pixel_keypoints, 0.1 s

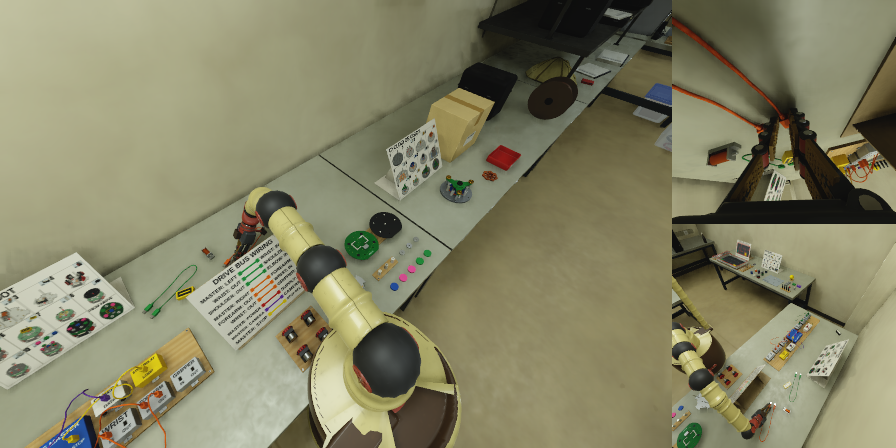R -455 168 1188, -41 85 34, 59 53 -61, 15. Base. Camera 1077, 0 -60 -80

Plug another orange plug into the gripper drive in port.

R408520498399551494401555502 B500500500
